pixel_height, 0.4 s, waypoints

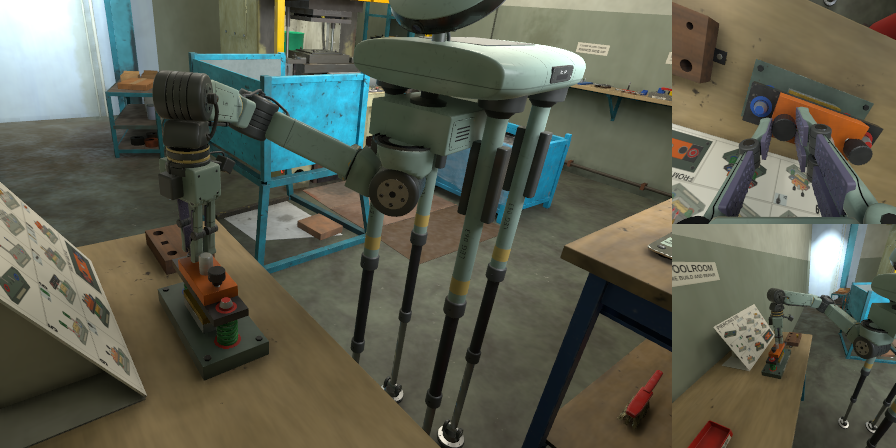R -211 380 653, 0 100 0, 82 0 -57, 26. Base. Camera 523, 3 44 90, 100 -7 0

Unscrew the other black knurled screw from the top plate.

R194243143500500500510 B500500500
